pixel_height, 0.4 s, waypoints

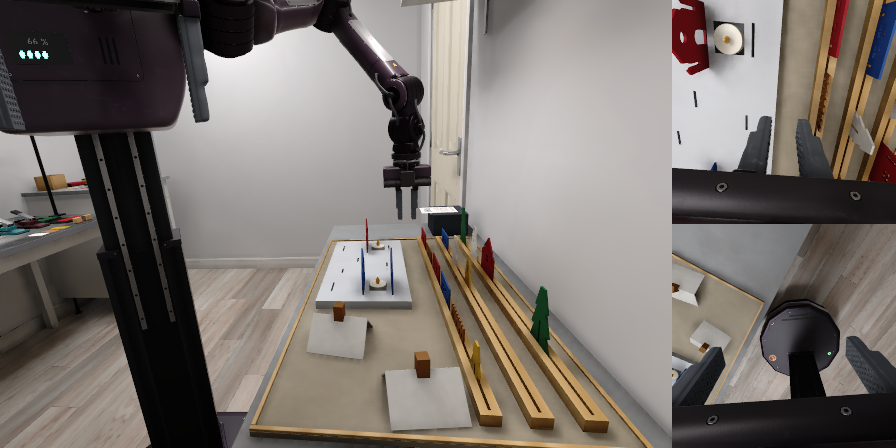R -165 -28 253, 0 100 0, -89 0 -45, 110. L 164 209 784, 0 100 0, 99 0 -13, 22. Base. Camera 349, -2 27 96, 100 7 0

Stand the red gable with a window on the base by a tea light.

R110108378500500500500 L467223136500499500500 B500500500
